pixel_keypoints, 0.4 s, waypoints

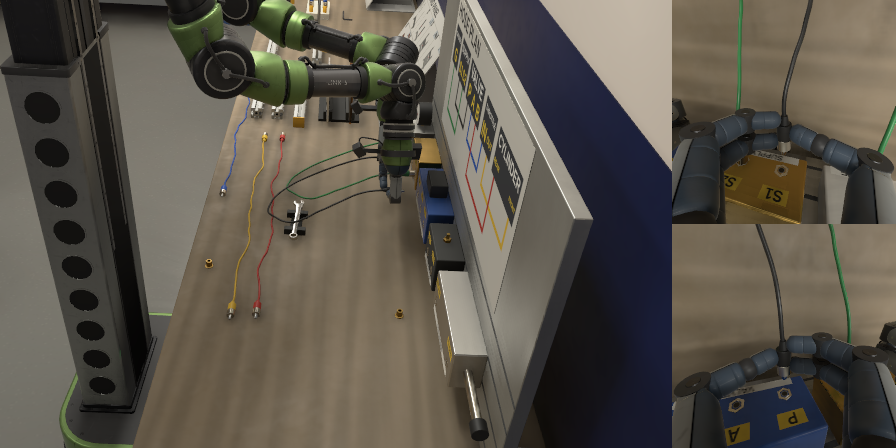R 109 -64 1380, -6 64 77, -5 -77 64, 8, tips 0 -14 129, 12 11 130, -12 11 130. L 109 -140 1488, -7 93 35, 5 -35 93, 8, tips 0 13 128, 12 -11 130, -12 -12 131. Base. Camera 826, 5 -81 -58

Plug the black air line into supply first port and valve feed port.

R564394504556462505555451502t500505497i500495497m500495497 L556328502551406500551410505t500496498i500504498m500504498
